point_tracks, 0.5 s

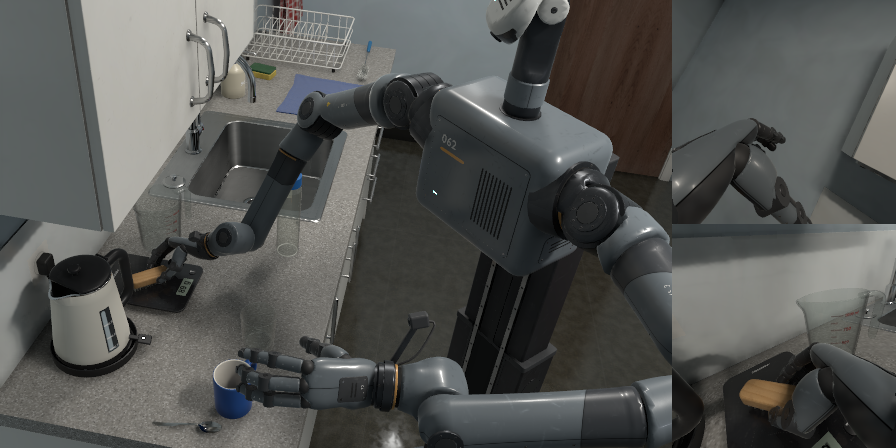R -428 117 1651, -65 76 7, -54 -53 65, 29, tips 17 23 123, 26 69 125, 6 68 124, -14 43 56. L -78 175 935, -78 -20 60, 62 -9 78, 96, tips 17 13 122, 29 -106 123, 6 -107 125, -18 -107 121. Camera 1162, 8 -80 -60
0: (188.4, 233.9, 1.643)
1: (160.4, 277.7, 1.635)
2: (152.7, 265.8, 1.668)
3: (0.017, 0.023, 0.123)
4: (0.026, 0.069, 0.125)
5: (0.006, 0.068, 0.124)
6: (-0.014, 0.043, 0.056)
10: (347.2, 381.2, 0.863)
11: (305.7, 342.2, 0.980)
12: (246.8, 362.2, 0.890)
13: (0.017, 0.013, 0.122)
14: (0.029, -0.106, 0.123)
15: (0.006, -0.107, 0.125)
16: (-0.018, -0.107, 0.121)

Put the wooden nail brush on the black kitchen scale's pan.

0: (188.3, 233.9, 1.643)
1: (161.0, 278.6, 1.633)
2: (152.1, 265.0, 1.670)
3: (0.017, 0.018, 0.124)
4: (0.026, 0.074, 0.125)
5: (0.006, 0.073, 0.125)
6: (-0.013, 0.043, 0.056)
10: (346.9, 381.0, 0.863)
11: (305.5, 342.0, 0.980)
12: (246.5, 362.0, 0.889)
